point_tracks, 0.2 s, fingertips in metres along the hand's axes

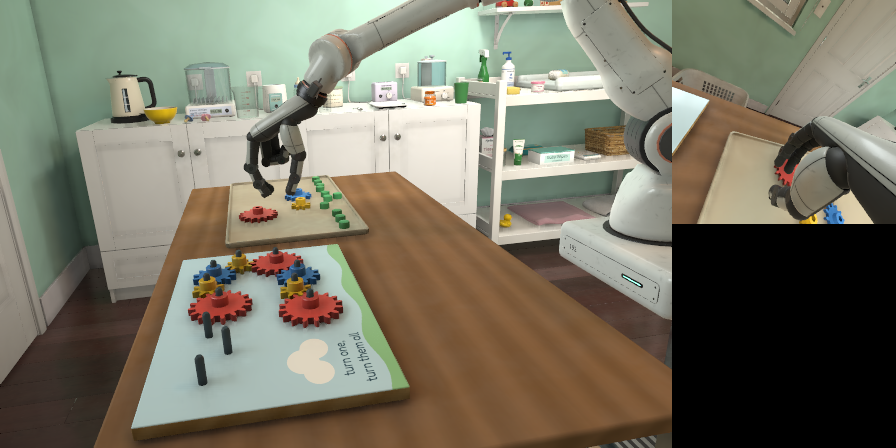R -122 -79 1078, 5 95 31, -97 -2 23, 30, tips 21 41 177, 34 92 178, 9 92 178, -14 57 93, -30 55 84. Base. Camera 348, -5 -95 -31
0: (272.2, 128.8, 1.040)
1: (288.6, 185.7, 1.072)
2: (266.2, 185.7, 1.083)
3 thumb: (0.021, 0.041, 0.177)
4 index: (0.034, 0.092, 0.178)
5 middle: (0.009, 0.092, 0.178)
6 ring: (-0.014, 0.057, 0.093)
7 little: (-0.030, 0.055, 0.084)
base: (0.000, 0.000, 0.000)

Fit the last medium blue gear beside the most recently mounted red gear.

0: (277.6, 125.3, 1.092)
1: (293.1, 179.7, 1.123)
2: (271.9, 179.4, 1.137)
3 thumb: (0.022, 0.041, 0.177)
4 index: (0.034, 0.093, 0.178)
6 ring: (-0.014, 0.057, 0.094)
